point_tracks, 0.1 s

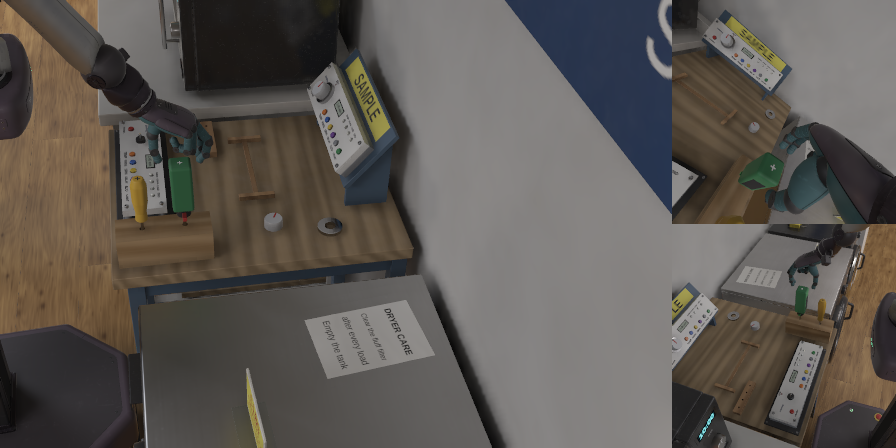R -296 -129 1608, -5 76 65, 98 -10 20, 62, tips 15 9 124, 24 85 125, 6 85 125, -9 40 66, -21 39 60. Base. Camera 1209, 5 -76 -65
0: (173.0, 100.1, 1.530)
1: (155.4, 156.4, 1.600)
2: (199.5, 152.7, 1.616)
3: (0.015, 0.009, 0.124)
4: (0.024, 0.085, 0.125)
5: (0.006, 0.085, 0.125)
6: (-0.009, 0.040, 0.066)
7: (-0.021, 0.039, 0.060)
base: (0.000, 0.000, 0.000)

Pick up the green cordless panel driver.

0: (174.2, 106.2, 1.541)
1: (157.0, 161.8, 1.612)
2: (200.9, 157.8, 1.627)
3: (0.015, 0.008, 0.124)
5: (0.006, 0.086, 0.125)
7: (-0.021, 0.039, 0.059)
